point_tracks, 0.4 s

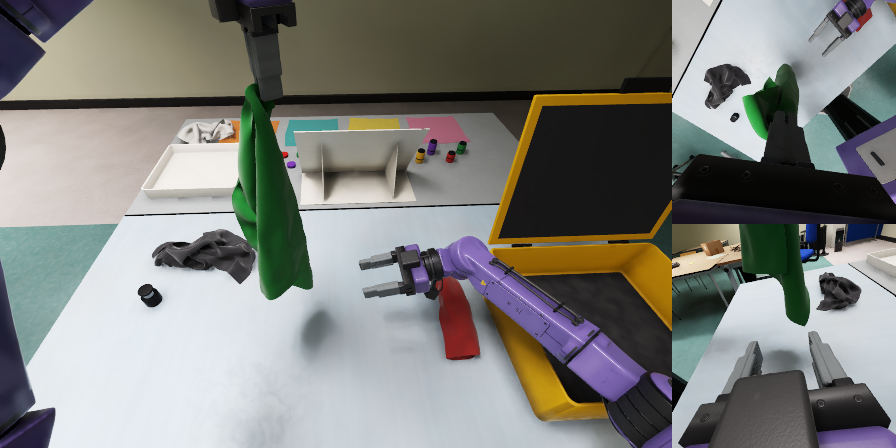R 67 117 646, -96 22 15, -6 -72 69, 60. L -87 -176 384, 0 70 72, 55 60 -59, 2. Base. Head 9 46. Camera 720, 0 -70 -72
0: (421.7, 265.9, 0.629)
1: (368.6, 293.2, 0.619)
2: (363.7, 261.9, 0.674)
10: (248.4, -36.3, 0.299)
11: (271.5, 89.5, 0.378)
12: (264.4, 83.8, 0.391)
base: (0.000, 0.000, 0.000)
head: (0.151, 0.800)

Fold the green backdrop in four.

0: (400.2, 267.9, 0.672)
1: (349.9, 292.5, 0.657)
2: (346.6, 263.1, 0.713)
10: (248.0, -36.2, 0.299)
11: (271.2, 89.5, 0.378)
12: (264.1, 83.8, 0.391)
